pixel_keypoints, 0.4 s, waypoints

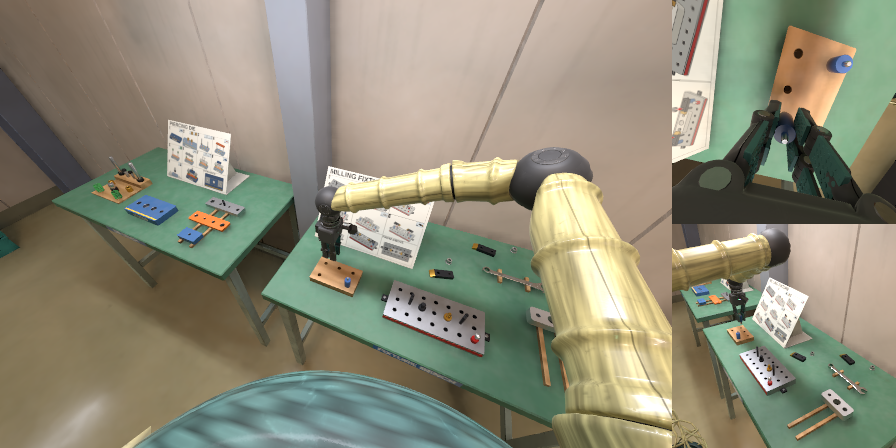R -17 100 880, 0 72 70, -41 64 -65, 19. Base. Camera 1644, 0 -71 -70

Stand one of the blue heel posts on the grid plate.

R539534425536565429533574435 B500500500
